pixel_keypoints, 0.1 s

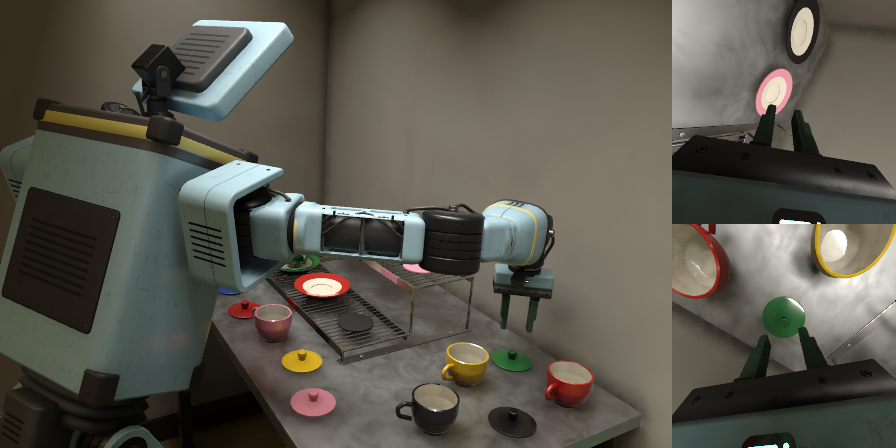R 374 207 1209, -3 95 32, -98 -9 18, 40. L -193 -39 1736, 51 43 74, 45 -87 19, 23. Base. Camera 666, 3 -95 -32

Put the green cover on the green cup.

R686567500693650500663644500 L411447528436465530430483529 B500500500
